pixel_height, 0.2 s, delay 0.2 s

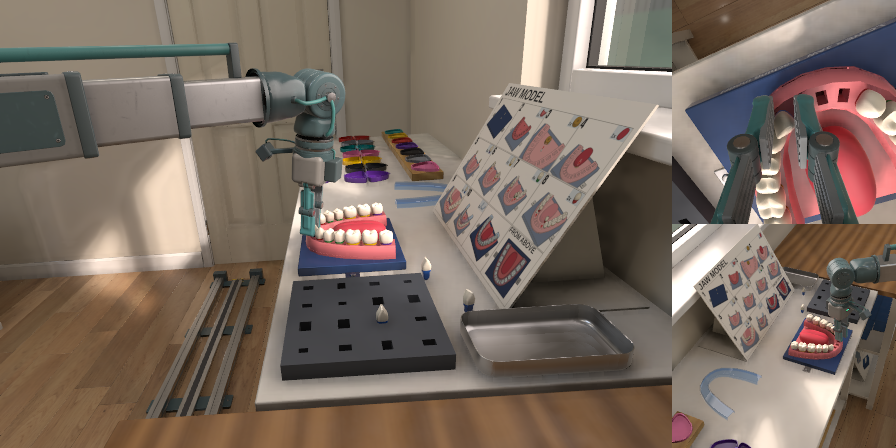R -64 278 730, -13 99 5, 33 -1 94, 14. Base. Camera 338, -2 36 93, 100 6 0

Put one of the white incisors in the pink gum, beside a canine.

R310225057500500500515 B500500500
